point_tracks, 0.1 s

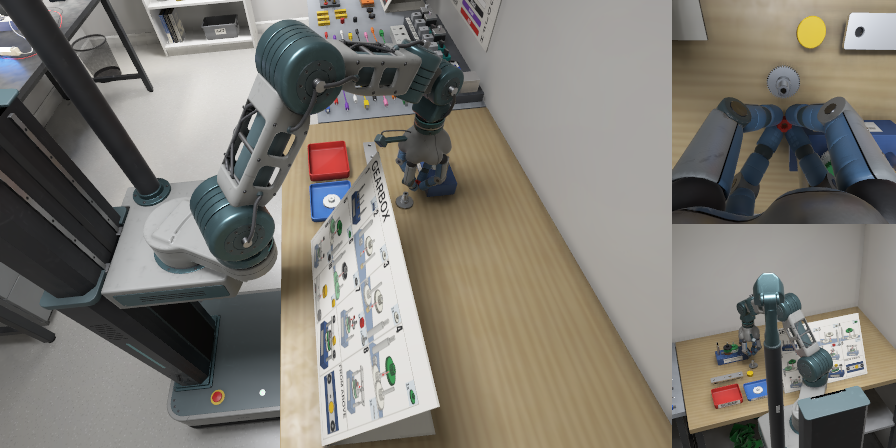R 196 -103 852, 5 60 80, 64 -63 44, 12, tips 0 -15 158, 16 0 158, 0 16 157, -15 0 157. Base. Camera 1553, -5 -60 -80
0: (424.4, 140.4, 0.756)
1: (413.4, 183.8, 0.845)
2: (420.5, 176.1, 0.859)
3: (0.000, -0.015, 0.158)
4: (0.016, 0.000, 0.158)
5: (0.000, 0.016, 0.157)
6: (-0.015, 0.000, 0.157)
base: (0.000, 0.000, 0.000)

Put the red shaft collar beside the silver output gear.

0: (424.5, 141.5, 0.757)
1: (414.9, 183.3, 0.848)
2: (419.4, 178.5, 0.857)
3: (0.000, -0.011, 0.156)
4: (0.010, 0.002, 0.155)
5: (-0.001, 0.011, 0.155)
6: (-0.010, 0.002, 0.155)
